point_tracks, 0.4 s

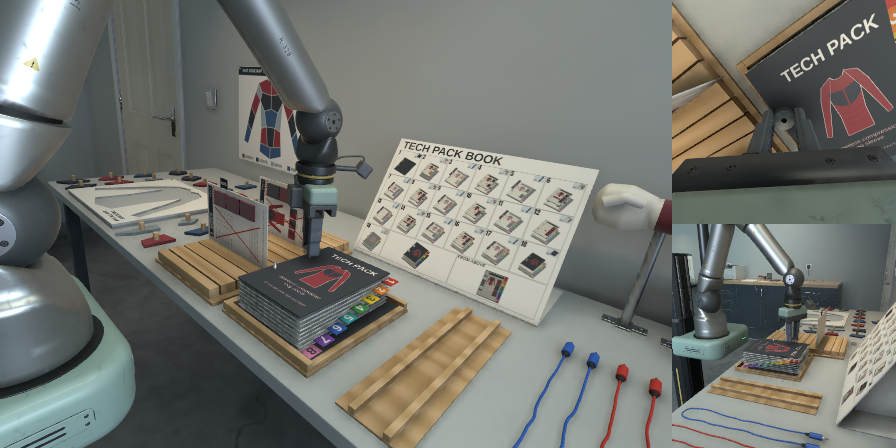R -46 40 673, -8 94 33, 34 33 -88, 23. Camera 349, 8 -94 -33
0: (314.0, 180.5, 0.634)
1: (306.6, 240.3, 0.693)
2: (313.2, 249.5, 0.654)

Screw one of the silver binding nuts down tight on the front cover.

0: (314.5, 181.7, 0.635)
1: (310.1, 243.7, 0.684)
2: (310.4, 248.1, 0.664)
